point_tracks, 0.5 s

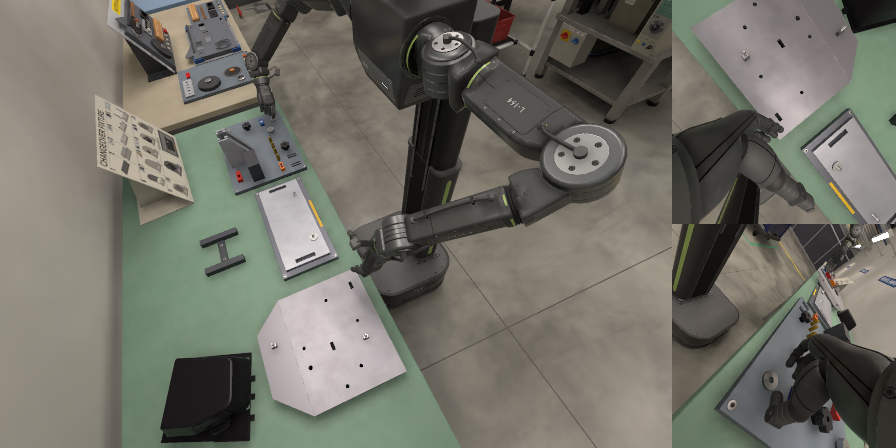R -270 -456 1309, -5 62 78, 38 74 -56, 23, tips 14 15 91, 14 64 92, 6 37 62, -9 33 55, -18 33 50. L 42 69 778, -48 -26 84, -13 -92 -37, 81, tips 13 11 103, 17 -89 104, 3 -90 105, -11 -90 102, -24 -88 86. Base. Camera 1701, -11 -57 -82
0: (267.1, 86.5, 1.215)
1: (269.1, 111.3, 1.321)
2: (271.8, 116.9, 1.297)
3: (0.014, 0.015, 0.091)
4: (0.014, 0.064, 0.092)
5: (0.006, 0.037, 0.062)
6: (-0.009, 0.033, 0.055)
7: (-0.018, 0.033, 0.050)
10: (381.0, 269.4, 0.677)
11: (349.5, 232.3, 0.759)
12: (354.1, 268.3, 0.796)
13: (0.013, 0.011, 0.103)
14: (0.017, -0.089, 0.104)
15: (0.003, -0.090, 0.105)
16: (-0.011, -0.090, 0.102)
17: (-0.024, -0.088, 0.086)
base: (0.000, 0.000, 0.000)

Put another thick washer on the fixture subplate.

0: (268.9, 93.0, 1.236)
1: (271.0, 117.5, 1.339)
2: (273.1, 122.0, 1.320)
3: (0.014, 0.020, 0.091)
4: (0.015, 0.056, 0.092)
5: (0.006, 0.037, 0.061)
7: (-0.018, 0.033, 0.049)
10: (380.8, 269.4, 0.677)
11: (349.4, 232.3, 0.759)
12: (353.9, 268.3, 0.796)
13: (0.013, 0.010, 0.103)
15: (0.004, -0.089, 0.105)
16: (-0.010, -0.089, 0.103)
